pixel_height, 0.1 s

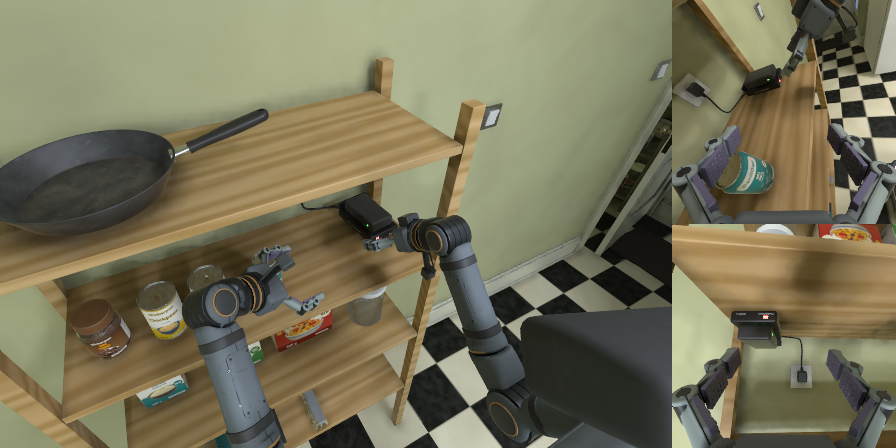R 116 606 662, -40 62 68, -86 0 -51, 106. L -68 561 500, 54 46 71, 59 39 -71, 106. Camera 709, 0 65 76, 100 1 0

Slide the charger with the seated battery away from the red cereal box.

done
